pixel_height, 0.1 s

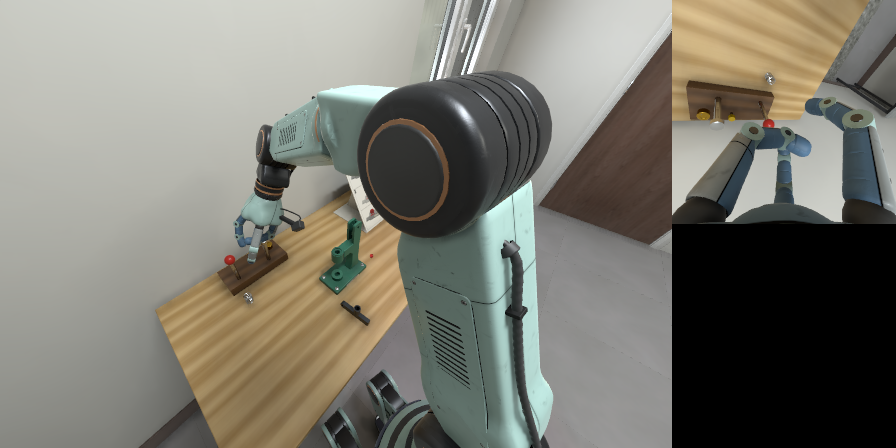R -198 415 365, -34 91 -25, -74 -42 -53, 46, tips 0 22 114, 31 18 147, -31 18 147. Base. Head -35 42. Camera 640, 0 67 74, 100 0 0

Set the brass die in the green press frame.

R263240200495500508499t500500501i501500501m499500501 B500500500 E500500
